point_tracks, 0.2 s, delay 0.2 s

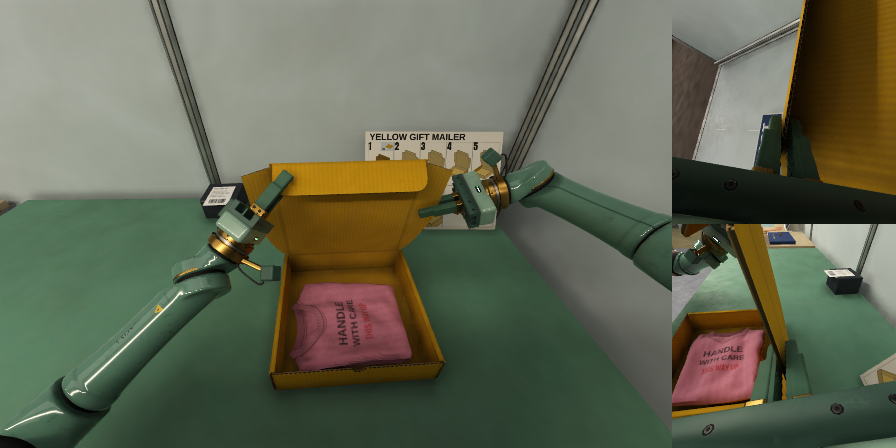R 188 -30 555, -94 22 25, -2 -77 63, 6. L -85 -74 438, 61 -78 12, -5 11 99, 8. Base. Head 0 38. Camera 527, 0 -79 -61
0: (483.5, 194.7, 0.526)
1: (424.1, 213.4, 0.547)
2: (421.3, 204.4, 0.564)
10: (237.9, 235.3, 0.424)
11: (285.6, 181.5, 0.452)
12: (283.3, 176.9, 0.425)
base: (0.000, 0.000, 0.000)
head: (0.000, 0.658)

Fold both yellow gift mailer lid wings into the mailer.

0: (483.4, 194.7, 0.526)
1: (424.2, 213.7, 0.547)
2: (421.1, 204.1, 0.565)
10: (241.0, 236.2, 0.441)
11: (285.9, 182.1, 0.459)
12: (283.7, 179.6, 0.430)
